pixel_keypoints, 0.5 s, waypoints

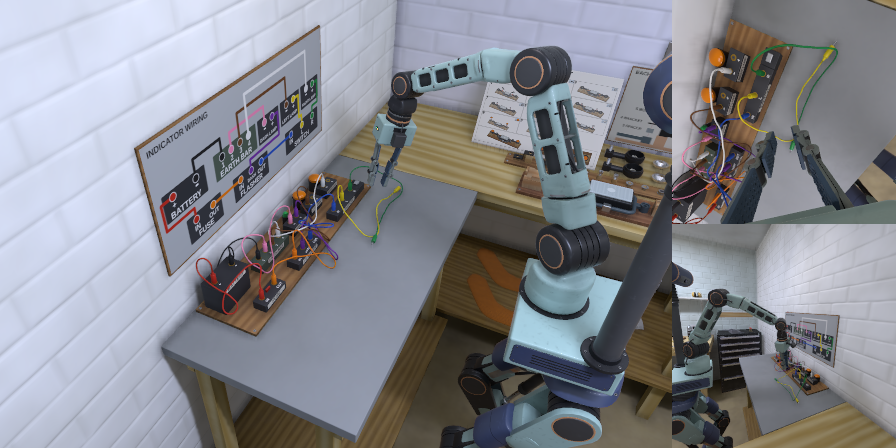R 119 -128 1511, -22 77 59, 95 2 32, 28. Base. Camera 1009, 0 -77 -63

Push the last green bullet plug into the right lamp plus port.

R553413523536474502554479491 B500500500
